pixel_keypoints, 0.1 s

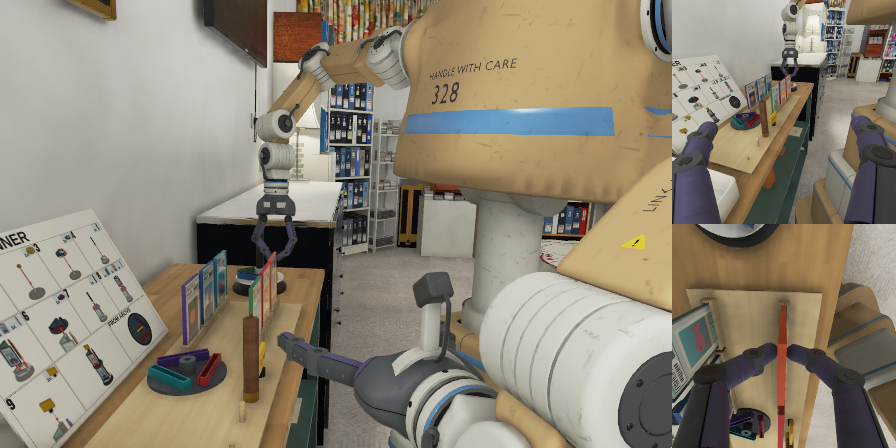R -146 76 1123, -3 99 10, 100 3 -4, 7, tips 0 -14 144, 0 10 143. L 28 105 446, -29 -11 95, 96 -4 29, 126, tips 0 75 146, 0 -74 147. Base. Camera 1223, 3 -98 -18

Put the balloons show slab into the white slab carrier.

R440471500430545500447546500t500494502i500511504 L586748501596651501453676501 B500500500
